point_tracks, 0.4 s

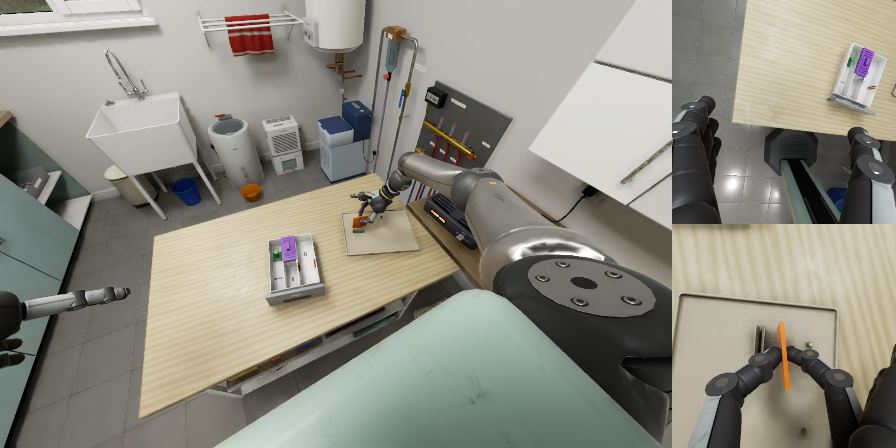R 107 -28 953, -51 54 67, -22 -83 50, 0, tips 0 -10 145, 23 102 129, 0 7 147, -23 100 132. L -413 144 346, -7 30 95, 88 -43 21, 126, tips 0 76 145, 23 -74 147, 0 -74 147, -23 -74 147. Base. Head -28 50. Camera 784, 0 -64 -77
0: (379.1, 198.8, 0.873)
1: (361.3, 218.3, 0.948)
2: (360.0, 214.4, 0.958)
3: (0.000, -0.010, 0.145)
4: (0.023, 0.102, 0.129)
5: (0.000, 0.007, 0.147)
6: (-0.023, 0.100, 0.132)
10: (-62.6, 329.4, 0.232)
11: (114.4, 293.9, 0.361)
12: (6.1, 344.1, 0.331)
13: (0.000, 0.076, 0.145)
14: (0.023, -0.074, 0.147)
15: (0.000, -0.074, 0.147)
16: (-0.023, -0.074, 0.147)
base: (0.000, 0.000, 0.000)
head: (-0.494, 0.872)

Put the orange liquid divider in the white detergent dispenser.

0: (379.2, 197.6, 0.869)
1: (361.3, 217.3, 0.944)
2: (360.0, 213.4, 0.954)
3: (0.000, 0.017, 0.127)
4: (0.023, 0.092, 0.137)
5: (0.000, -0.034, 0.115)
6: (-0.023, 0.091, 0.138)
10: (-62.1, 329.1, 0.232)
11: (114.6, 293.8, 0.361)
12: (6.5, 343.9, 0.332)
